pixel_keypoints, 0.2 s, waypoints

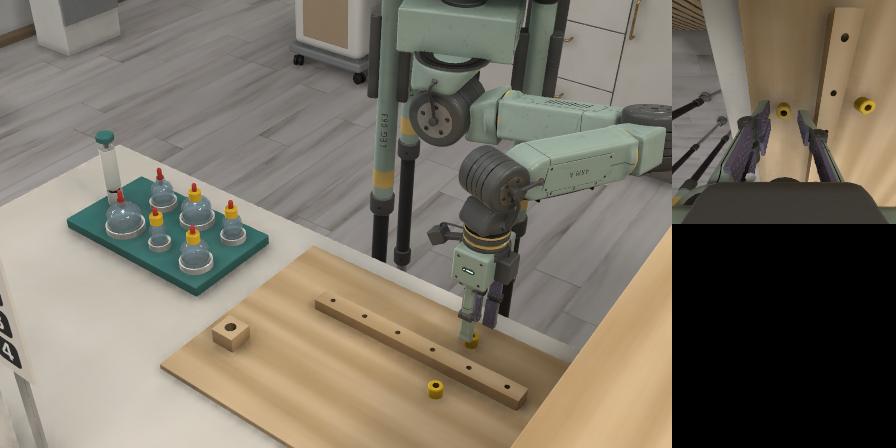R 202 141 1226, 0 81 58, -60 46 -65, 36. Camera 883, 0 -81 -58

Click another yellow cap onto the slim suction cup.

R644552505645633504626664504
